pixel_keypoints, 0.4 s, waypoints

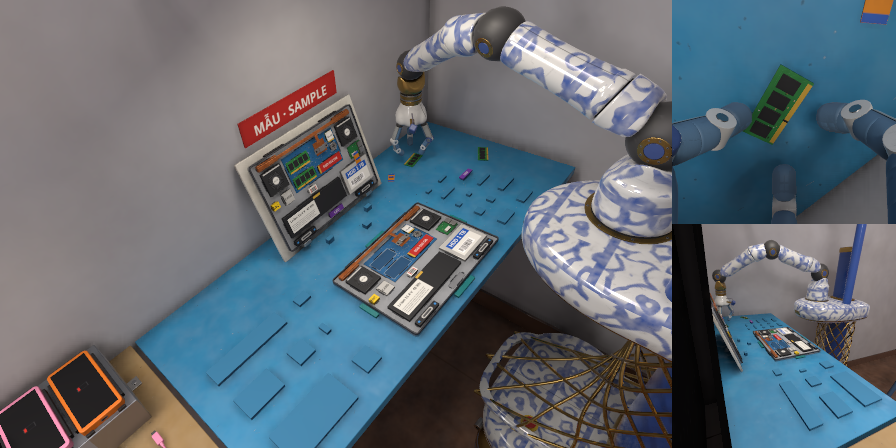R 223 -228 1305, 12 74 67, -83 -30 48, 49, tips 0 -33 147, 28 16 146, -28 17 146. Base. Camera 775, -12 -73 -67

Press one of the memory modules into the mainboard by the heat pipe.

R573341512t500500500i500500500m500500500 B500500500
